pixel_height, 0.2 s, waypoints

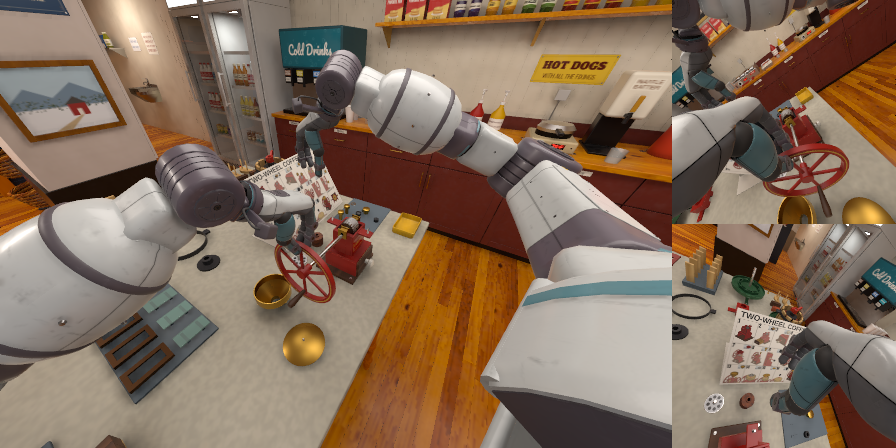R -70 268 636, 0 100 0, -51 0 86, 56, tips 21 20 153, 34 96 155, 9 96 154. L -79 339 375, 7 99 13, -52 15 -84, 6, tips 21 -41 153, 32 -67 154, 9 -68 154. Base. Head -41 37. Camera 602, 0 61 79, 100 0 0

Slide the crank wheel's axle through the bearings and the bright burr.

R311165335500500500501t500500500i500500500m500500500 L301239267500500500494t503467487i497517492m498513493 B500500500
